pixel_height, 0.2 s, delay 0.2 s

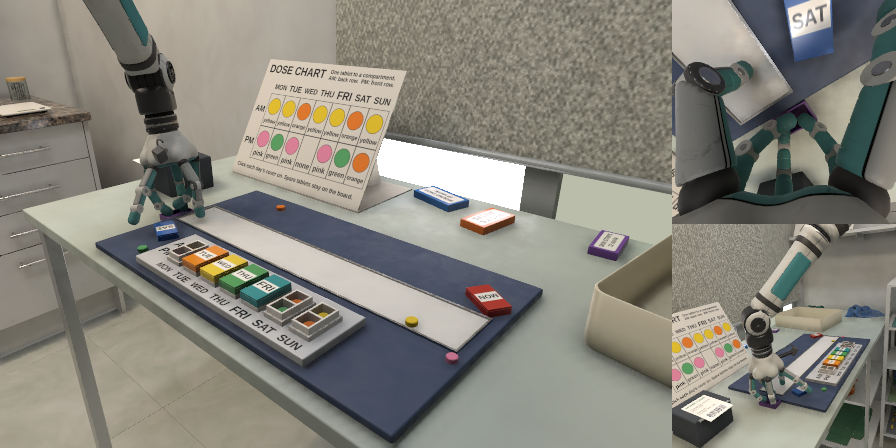R -306 357 912, 13 99 -11, -73 17 67, 63, tips 0 -65 147, 112 -37 130, 16 21 147, -16 21 146, 7 2 132. Base. Camera 383, 0 40 92, 100 1 0

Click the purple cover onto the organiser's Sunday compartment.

R177206024500500500501t500500500i500500499m500500500r501500500l500500500 B500500500
